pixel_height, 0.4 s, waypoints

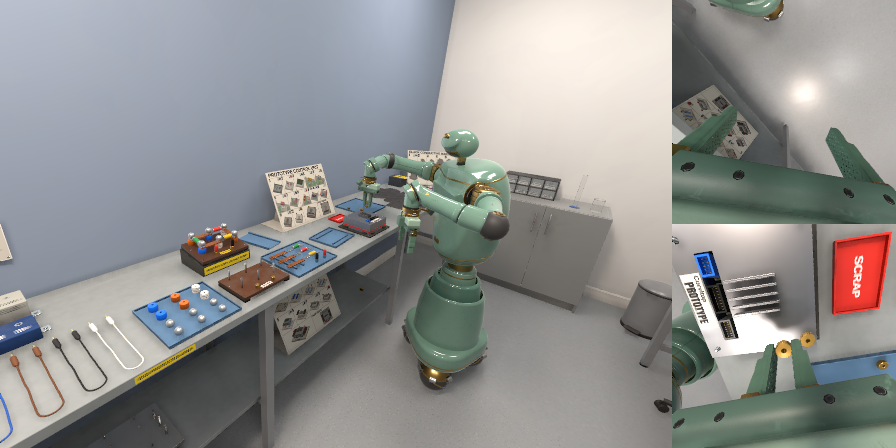R 204 517 1633, -1 100 1, -85 -1 53, 19. L 307 504 1115, 0 100 0, 8 0 -100, 110. Base. Camera 627, 2 37 93, 100 -7 0

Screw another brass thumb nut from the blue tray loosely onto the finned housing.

R368210111499411500482 L405243123500500500500 B500500500
